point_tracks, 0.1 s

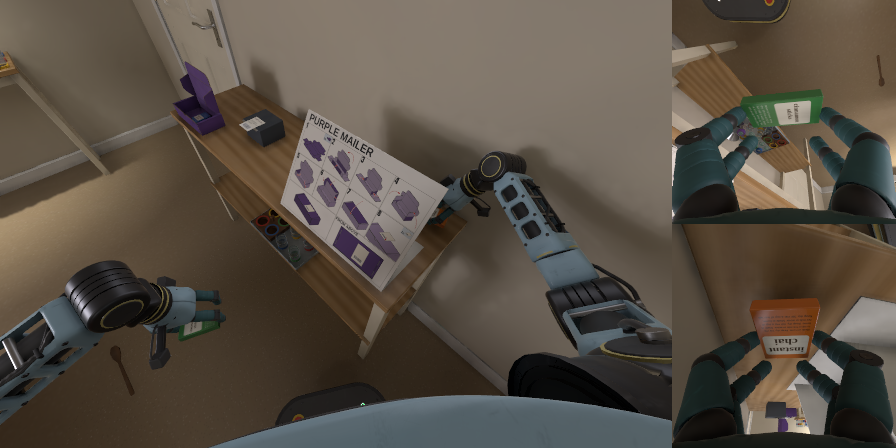R 275 -44 738, -37 34 87, -56 66 -50, 50, tips 18 -31 131, 19 35 131, -19 22 130, -19 -22 130. L -285 185 524, 1 43 90, -98 20 -8, 74, tips 19 44 131, 19 -47 131, -19 -38 131, -19 38 131. Base. Head -12 53. Camera 1424, 0 -60 -80
0: (463.2, 188.7, 0.634)
1: (434.4, 200.2, 0.756)
2: (425.3, 215.6, 0.721)
3: (0.018, -0.031, 0.131)
4: (0.019, 0.035, 0.131)
5: (-0.019, 0.022, 0.130)
6: (-0.019, -0.022, 0.130)
10: (159.2, 305.2, 0.416)
11: (172.6, 318.5, 0.520)
12: (219.5, 308.1, 0.528)
13: (0.019, 0.044, 0.131)
14: (0.019, -0.047, 0.131)
15: (-0.019, -0.038, 0.131)
16: (-0.019, 0.038, 0.131)
base: (0.000, 0.000, 0.000)
head: (-0.201, 0.921)

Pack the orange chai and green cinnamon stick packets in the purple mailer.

0: (487.6, 199.7, 0.587)
1: (451.4, 211.7, 0.704)
2: (444.6, 225.1, 0.676)
3: (0.019, -0.024, 0.130)
4: (0.019, 0.025, 0.130)
10: (159.3, 305.0, 0.416)
11: (176.5, 317.5, 0.521)
12: (215.8, 308.8, 0.528)
13: (0.019, 0.037, 0.131)
14: (0.019, -0.035, 0.131)
15: (-0.019, -0.034, 0.131)
16: (-0.019, 0.033, 0.131)
